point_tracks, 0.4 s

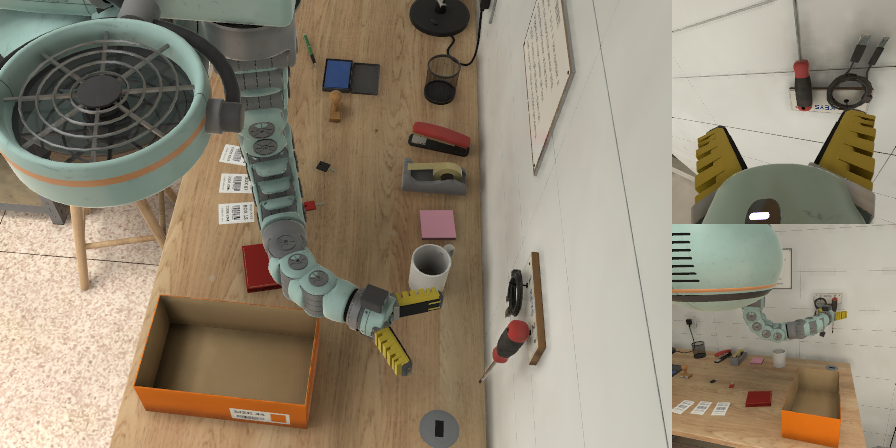R 139 168 1126, 90 32 -31, 44 -73 53, 87. Camera 1363, 1 -58 -82
0: (355.0, 305.8, 1.163)
1: (412.8, 362.6, 1.097)
2: (439.2, 305.9, 1.154)

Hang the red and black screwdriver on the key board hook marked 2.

done
